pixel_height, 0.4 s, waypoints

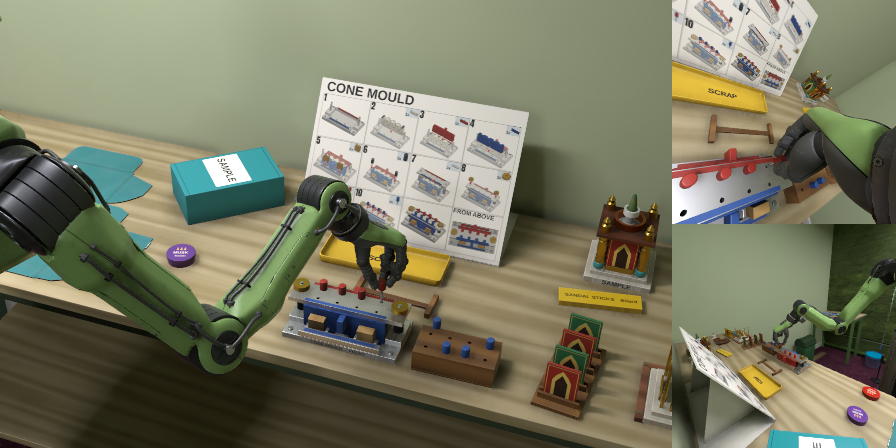R 85 1066 1354, 8 99 -13, 86 0 51, 7, tips 15 35 124, 24 56 125, 6 58 125, -10 41 61. Base. Camera 1180, 0 57 82, 100 -1 0

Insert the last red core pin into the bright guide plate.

R380283105500499500493t500503499i499498499m500499499r500500500 B500500500
